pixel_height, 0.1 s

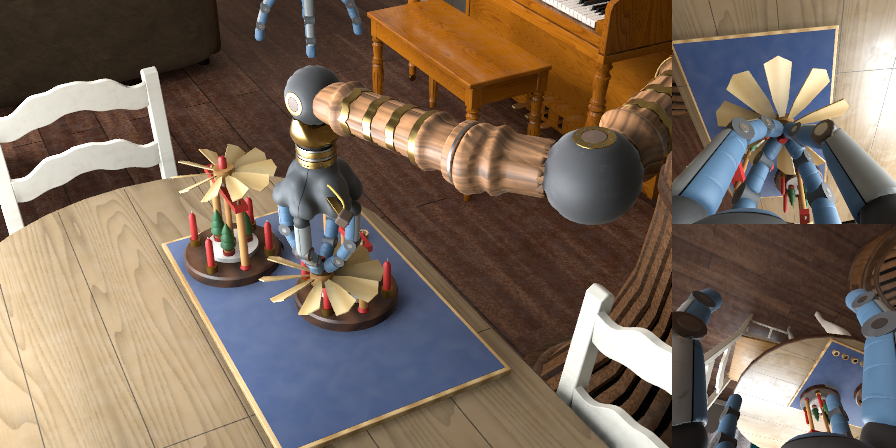R -83 744 1872, 0 100 0, 7 0 -100, 195, tips 0 -110 179, 109 0 179, 0 109 179, -109 0 179. L -49 819 1114, -1 100 0, -40 0 -92, 10, tips 0 12 179, 15 0 179, 0 -17 179, -15 0 178. Camera 1055, -2 56 83, 100 3 0

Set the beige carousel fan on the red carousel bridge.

R308030310500500500500 L324228270500500499490t500487493i482500489m501520489r517500490
